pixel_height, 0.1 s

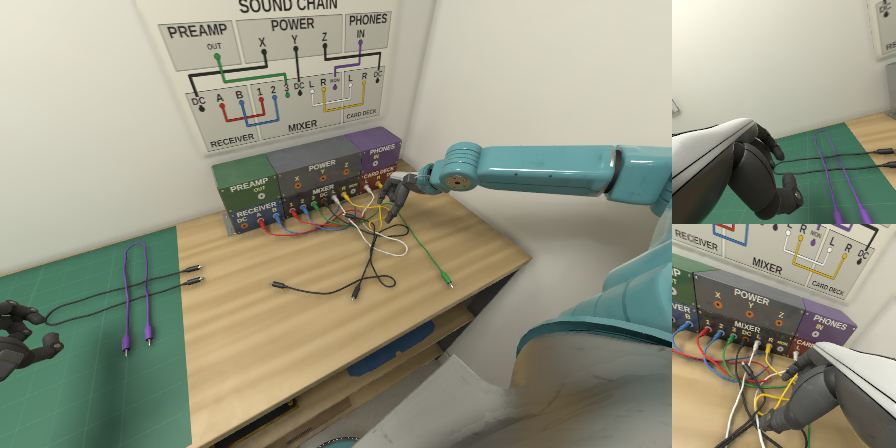R 126 423 480, -36 93 -7, -17 1 99, 36, tips 15 13 127, 14 84 127, 6 44 74. L -445 390 158, 3 88 47, 76 29 -58, 12, tips 17 -28 107, 17 -66 108, 6 -44 74. Base. Head -33 45. Camera 509, 0 71 71, 100 0 0

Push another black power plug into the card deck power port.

R384207086500500500536t500475496i501522496m500500499 L050328119500500500499t499500500i500500500m500500500 B500500500 E499500
